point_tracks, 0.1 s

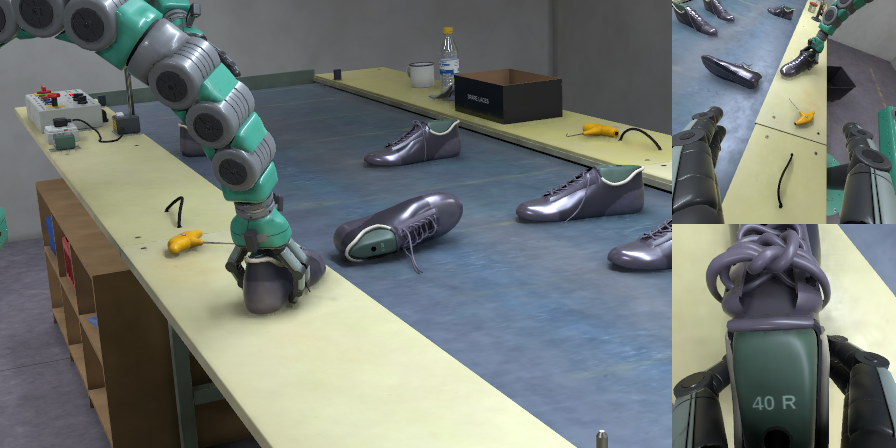R -99 103 1765, 15 84 52, 95 2 -31, 60, tips 0 -41 145, 12 36 146, -12 35 146. L -274 -305 2265, 38 72 -58, -84 1 -54, 126, tips 0 75 145, 12 -74 147, -12 -74 147. Camera 571, -6 -96 -26
0: (258.2, 224.4, 1.703)
1: (248.9, 287.3, 1.777)
2: (296.1, 289.4, 1.753)
3: (0.000, -0.041, 0.145)
4: (0.012, 0.036, 0.146)
5: (-0.012, 0.035, 0.146)
10: (181.8, 35.3, 2.335)
11: (166.2, 69.7, 2.226)
12: (231.7, 74.5, 2.305)
13: (0.000, 0.075, 0.145)
14: (0.012, -0.074, 0.147)
15: (-0.012, -0.074, 0.147)

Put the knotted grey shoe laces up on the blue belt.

0: (258.6, 221.2, 1.701)
1: (253.7, 284.5, 1.774)
2: (292.0, 286.1, 1.754)
3: (0.000, -0.007, 0.135)
4: (0.012, 0.008, 0.139)
5: (-0.012, 0.008, 0.139)
